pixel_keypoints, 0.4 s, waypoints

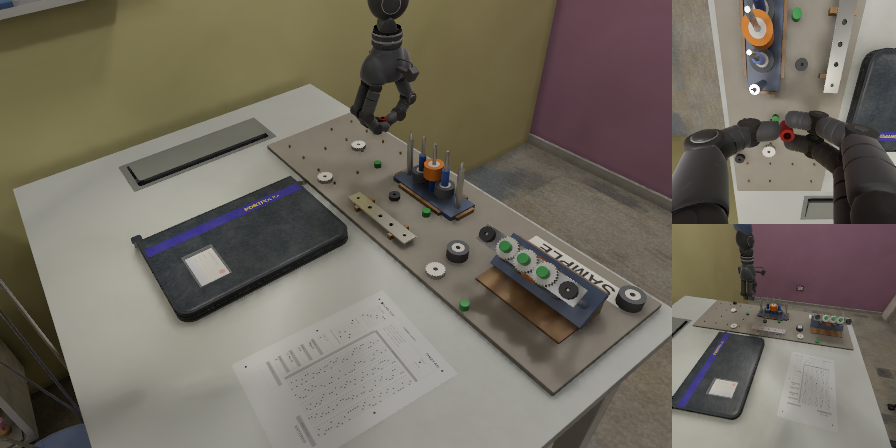R 105 -213 1098, 3 77 64, -83 38 -41, 3, tips 0 -15 158, 15 10 160, -15 11 160. Base. Camera 705, -7 -76 -65

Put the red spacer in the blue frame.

R598282440595362443590366445t500502499i500500499m500498499 B500500500
